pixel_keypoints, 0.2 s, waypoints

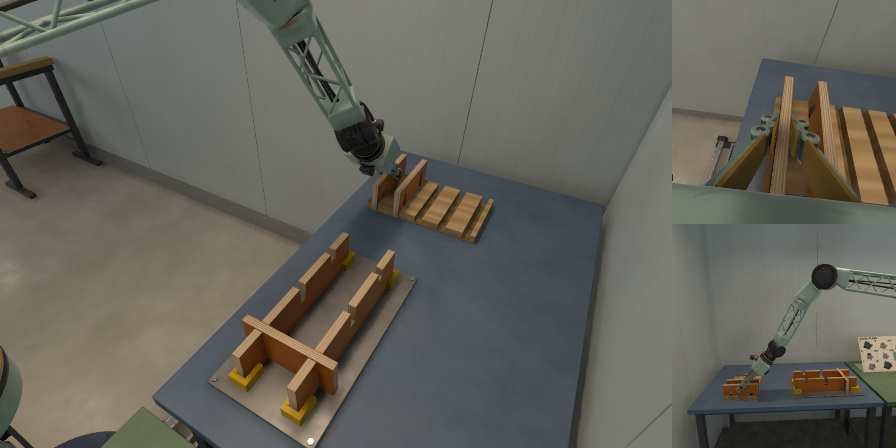R 171 -157 1250, 37 19 91, 85 32 -41, 17. Base. Camera 743, -1 -78 -63

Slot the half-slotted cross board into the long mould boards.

R543402497549419495558423498 B500500500
